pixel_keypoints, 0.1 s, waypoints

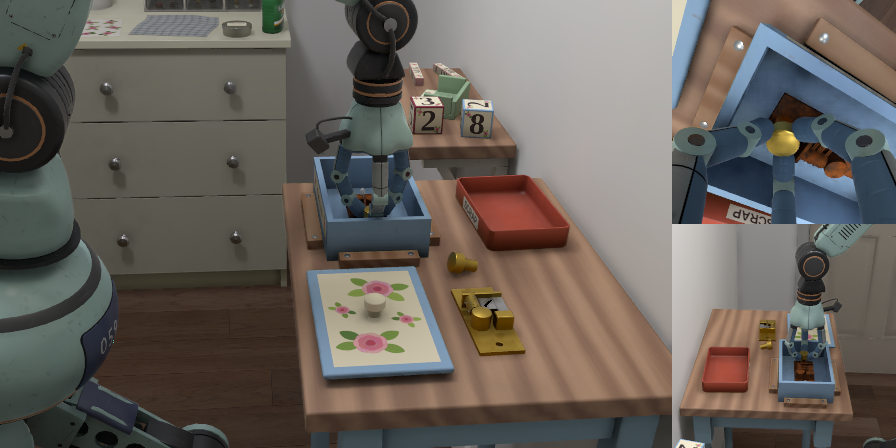R 47 -19 1096, -2 88 47, -11 -47 88, 18, tips 0 -17 146, 14 7 146, -16 9 146. Base. Camera 541, 2 -88 -47

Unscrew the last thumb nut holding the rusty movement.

R539345500543480510528470492t500521488i472486480m528484480 B500500500
